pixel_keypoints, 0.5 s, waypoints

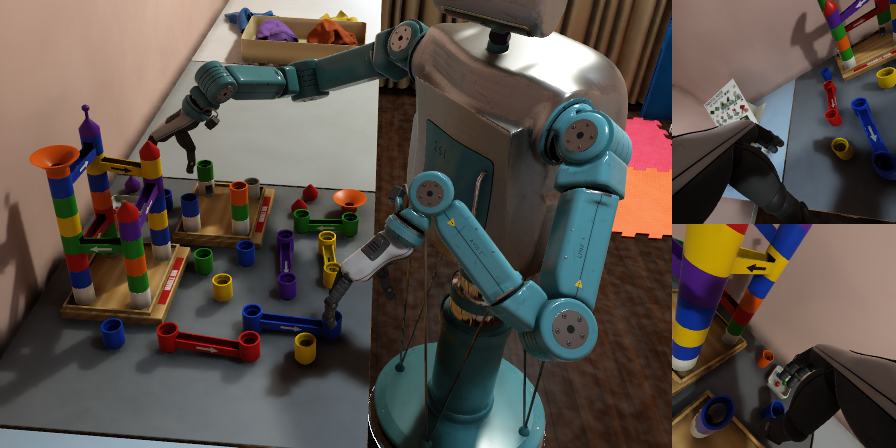R -359 -124 1520, -3 83 55, -100 -2 -3, 57, tips 15 10 124, 21 83 125, 4 82 125. L 40 132 1128, -4 82 57, 86 -26 44, 96, tips 15 12 123, 21 -106 124, 4 -106 125. Base. Camera 1663, 4 -82 -57

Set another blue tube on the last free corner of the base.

R325348523342427512318414533t500500500i500500500m500500500 L528531500 B500500500
